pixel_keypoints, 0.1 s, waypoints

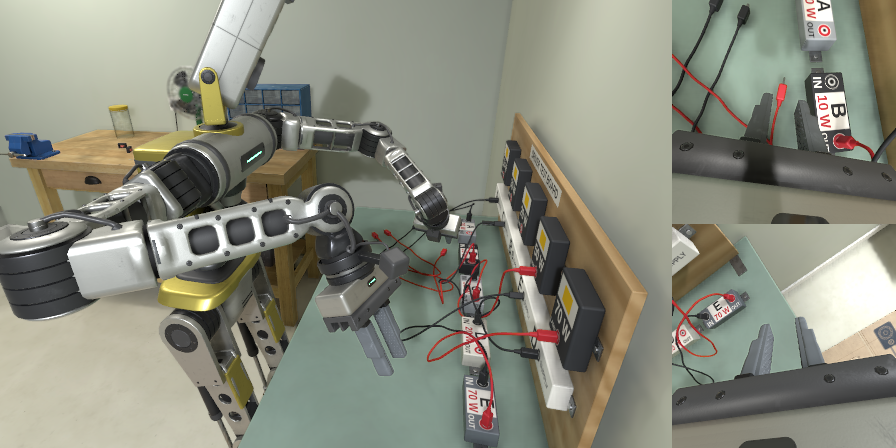R 69 171 534, 41 90 15, -57 38 -73, 27. L 294 38 1151, 34 41 84, 87 20 -45, 27. Base. Camera 1474, -3 -90 -44

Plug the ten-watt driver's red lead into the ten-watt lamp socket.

R515573501 L598494502613523502596517502 B501500500
